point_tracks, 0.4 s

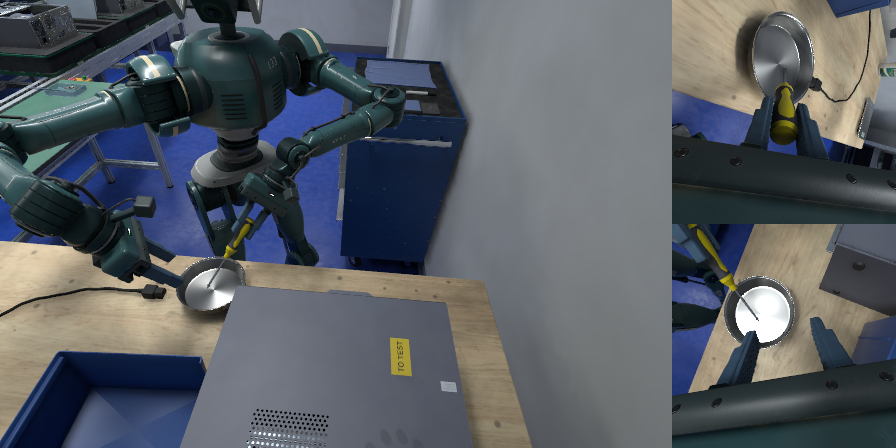R -296 78 627, 41 47 78, 50 60 -63, 57. L -211 15 797, -56 83 7, -73 -45 -51, 24. Camera 1576, 4 -74 -68
0: (108.3, 237.1, 0.534)
1: (165.3, 252.8, 0.651)
2: (174.3, 281.8, 0.603)
10: (271.0, 185.5, 0.789)
11: (233.6, 225.2, 0.786)
12: (250.5, 233.8, 0.808)

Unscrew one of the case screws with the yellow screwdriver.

0: (107.8, 237.8, 0.533)
1: (165.0, 253.4, 0.651)
2: (173.9, 282.4, 0.603)
10: (253.4, 181.1, 0.744)
11: (227.9, 228.0, 0.770)
12: (236.8, 230.6, 0.780)
